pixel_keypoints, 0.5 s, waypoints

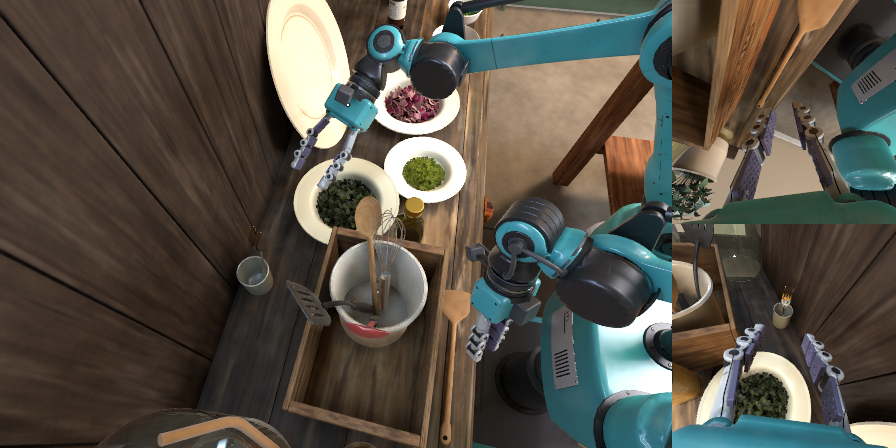R -45 -104 750, -54 82 21, -74 -58 35, 58. L 250 203 655, 3 77 64, 86 -34 37, 27. Camera 832, -4 -47 -88

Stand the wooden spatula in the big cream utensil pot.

R511333499493432499463400499 L646576705637653642614647668
